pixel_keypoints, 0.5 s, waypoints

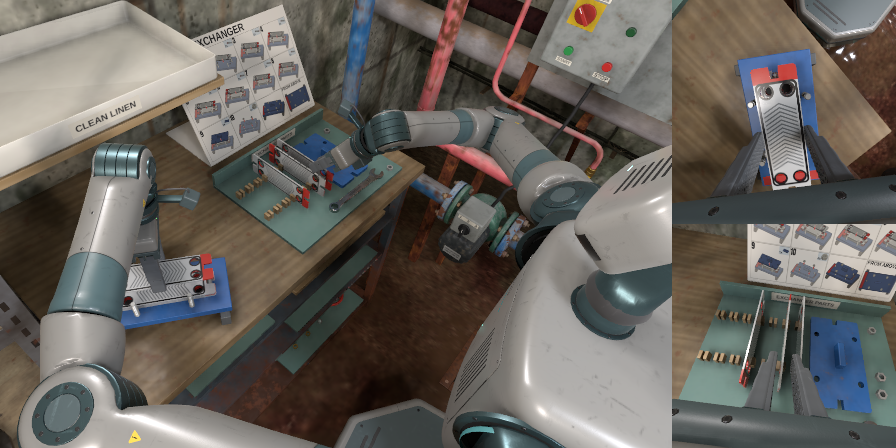R -42 -147 1109, -58 15 80, 63 -54 56, 20. L -334 88 849, -11 65 75, 27 75 -61, 59. Base. Camera 848, 11 -65 -75

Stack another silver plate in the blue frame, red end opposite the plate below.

R507397517474422516484411515 L310514511324598512323551508 B500500500
